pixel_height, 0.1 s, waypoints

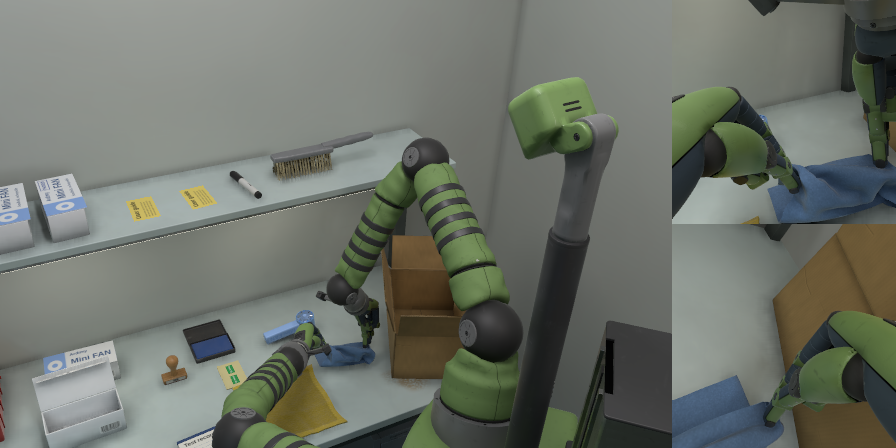R 98 1227 1379, 12 99 -10, 54 2 84, 0, tips 17 29 146, 16 44 144, 6 36 68. L -15 1231 1341, 43 80 42, 23 35 -91, 0, tips 16 -39 145, 14 -53 145, 7 -33 71. Camera 1283, 1 53 85, 100 -1 0

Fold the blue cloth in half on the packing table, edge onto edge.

R365335049501505500500t499512500i501489495m500500499 L323348044500499504500t500489499i502513495m500500497
